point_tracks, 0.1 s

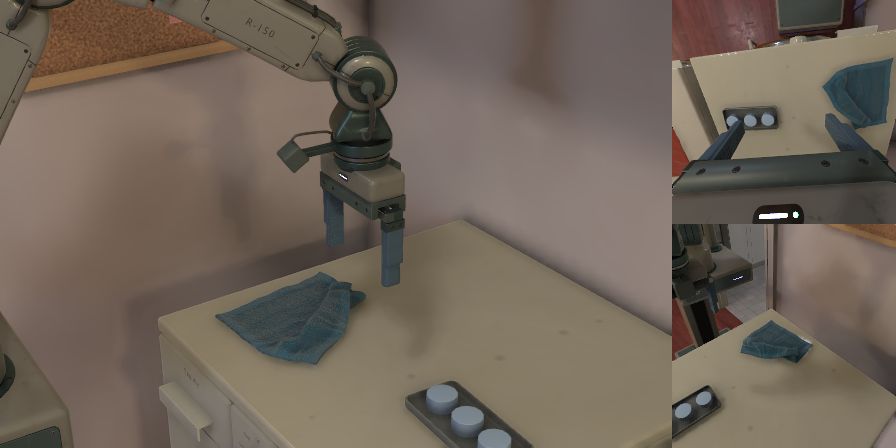R 31 36 1324, 1 90 44, -53 -37 77, 110. Camera 836, -1 -90 -44
0: (360.6, 160.1, 1.271)
1: (392.1, 276.0, 1.274)
2: (332.1, 233.0, 1.374)

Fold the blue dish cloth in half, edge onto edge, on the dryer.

0: (360.6, 160.1, 1.271)
1: (389.8, 274.3, 1.278)
2: (334.1, 234.4, 1.370)
